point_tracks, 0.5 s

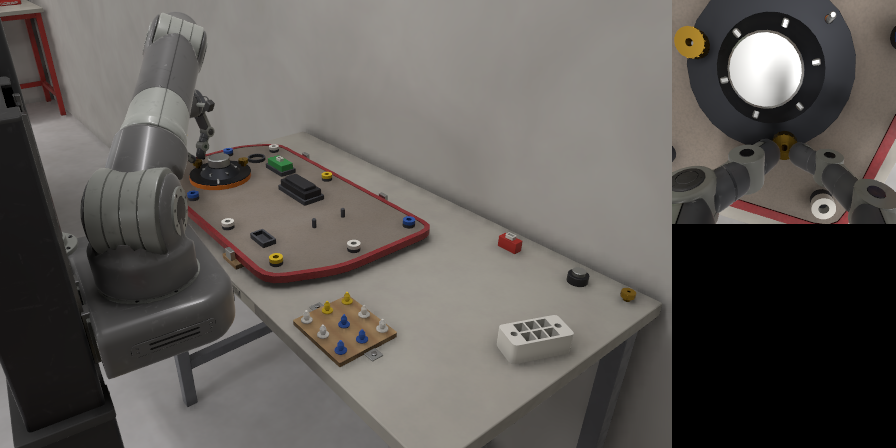R -374 -188 1536, 9 89 46, -60 42 -68, 7, tips 0 -16 176, 30 124 157, 0 15 178, -30 125 157. Base. Camera 1516, -2 -87 -48
0: (185.0, 108.4, 1.481)
1: (198.5, 150.7, 1.545)
2: (190.7, 154.1, 1.527)
3: (0.000, -0.016, 0.176)
4: (0.030, 0.124, 0.157)
5: (0.000, 0.015, 0.178)
6: (-0.030, 0.125, 0.157)
base: (0.000, 0.000, 0.000)

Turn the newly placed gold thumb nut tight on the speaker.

0: (185.4, 110.5, 1.485)
1: (200.0, 153.6, 1.540)
2: (191.0, 154.8, 1.539)
4: (0.030, 0.125, 0.156)
5: (0.000, 0.012, 0.178)
6: (-0.030, 0.125, 0.156)
